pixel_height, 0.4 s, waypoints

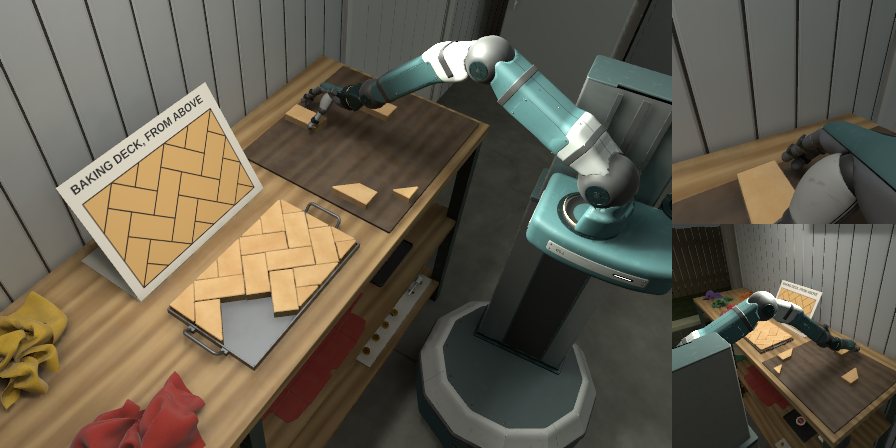R -47 1070 1331, -67 73 -8, -16 -4 99, 91, tips 15 -6 124, 21 99 126, 4 99 125. Base. Camera 1114, 2 76 65, 100 -3 0

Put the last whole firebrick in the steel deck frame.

R307115029505487479499t500500500i500500500m500500500 B500500500
